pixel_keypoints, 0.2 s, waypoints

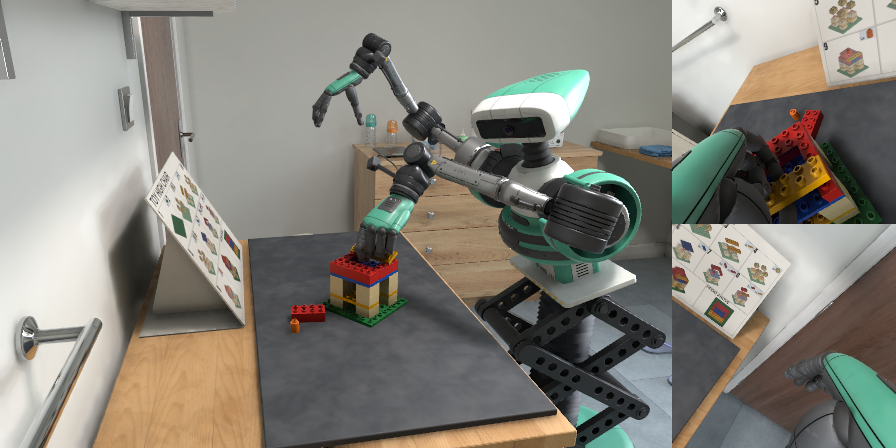R 9 -278 1442, 1 94 33, -98 6 -17, 96, tips 15 -12 123, 21 106 124, 4 106 125, -13 107 122, -28 104 102. L 73 73 1055, -9 94 34, 64 -20 74, 11, tips 17 -28 107, 17 -66 109, 6 -43 74, -10 -40 66, -21 -39 60. Base. Camera 513, -1 -95 -32

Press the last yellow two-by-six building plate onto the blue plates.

R502278499t500500500 L544471504541553504530559500t500500500i499499504m500499500r500500499l501500500 B500500500
